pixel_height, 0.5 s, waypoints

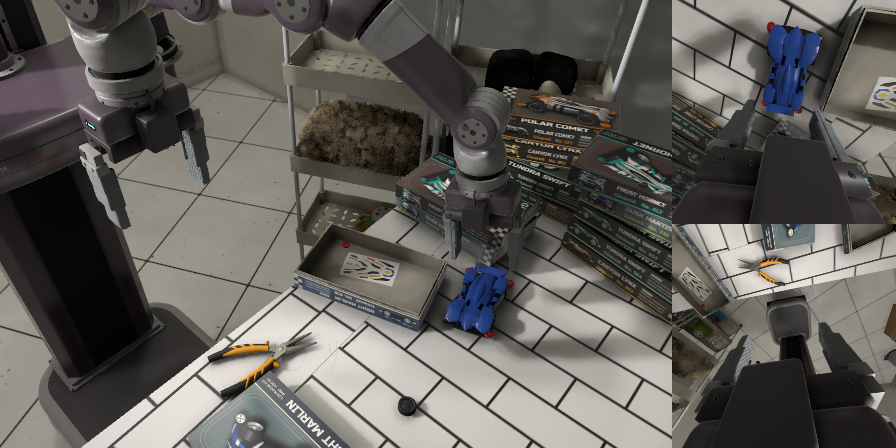R -200 387 489, 0 100 0, -68 0 -73, 94. L 215 599 599, 16 98 -9, -87 19 46, 79. Camera 670, -1 67 74, 100 1 0

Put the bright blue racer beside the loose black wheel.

R159191283500500500500 L485280022500499499500
